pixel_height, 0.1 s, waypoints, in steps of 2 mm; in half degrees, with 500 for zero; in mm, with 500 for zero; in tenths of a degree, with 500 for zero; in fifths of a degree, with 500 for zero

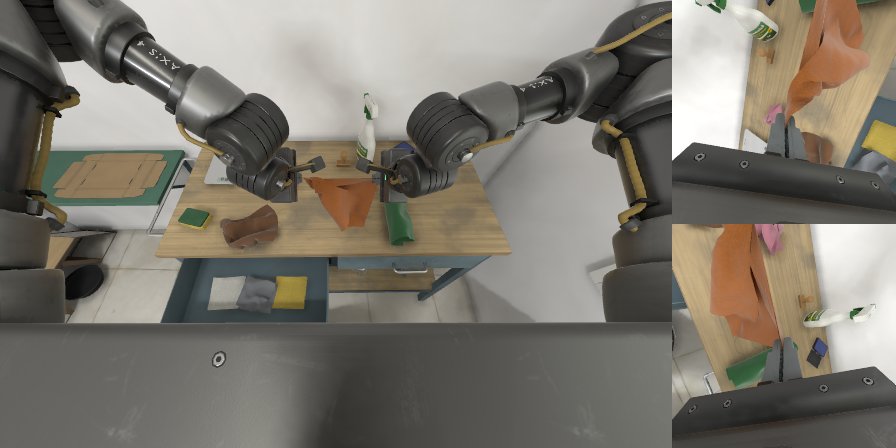R 106 434 398, -21 75 63, -1 -64 77, 2. L -100 429 395, 13 76 64, 1 64 -76, 2. Base. Head 0 59. Camera 1572, 0 86 52, 100 0 0

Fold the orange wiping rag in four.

R376178569499499501498 L296177572500501500498 B500500500
